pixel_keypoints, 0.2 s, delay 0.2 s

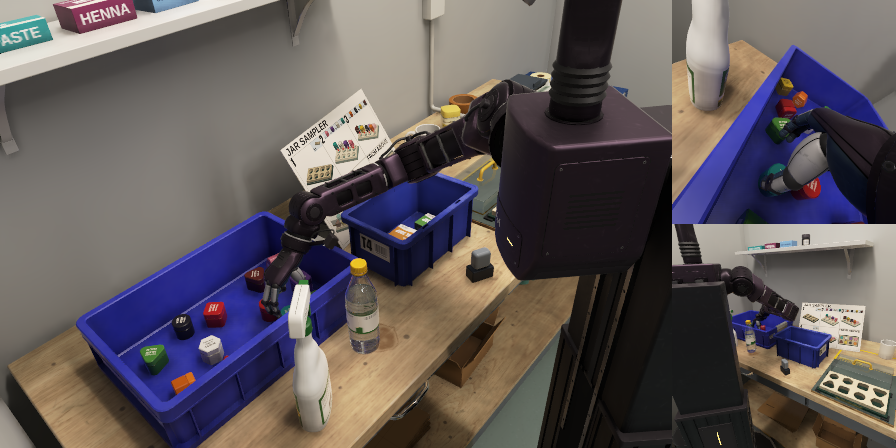R -93 165 1110, 19 87 45, -79 41 -46, 56, tips 13 5 105, 20 74 106, 5 74 105, -9 34 56, -18 33 51. Base. Camera 846, -9 -82 -57

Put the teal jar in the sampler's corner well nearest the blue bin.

R443547516468601524434625529t500500500i500500500m500501500r500500499l500500500 B500500500
